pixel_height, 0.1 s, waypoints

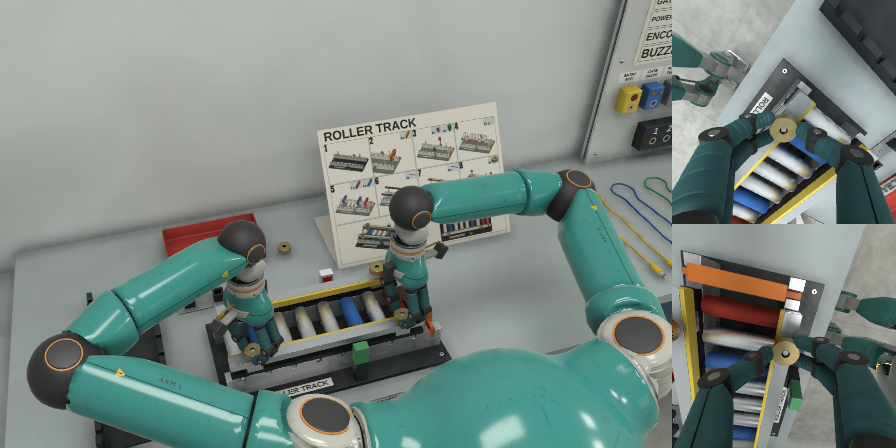R 123 891 873, 0 100 0, 55 0 -84, 21, tips 0 -19 145, 12 19 146, -12 19 146. L -138 892 785, -1 100 0, -81 -1 58, 21, tips 0 21 145, 12 -17 145, -12 -18 146. Base. Camera 1003, 0 62 78, 100 0 0

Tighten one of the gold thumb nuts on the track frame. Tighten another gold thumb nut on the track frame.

R401311112500579500485t500512495i500492497m500490497 L252348111499580501486t500489496i500504498m500507498 B501501500
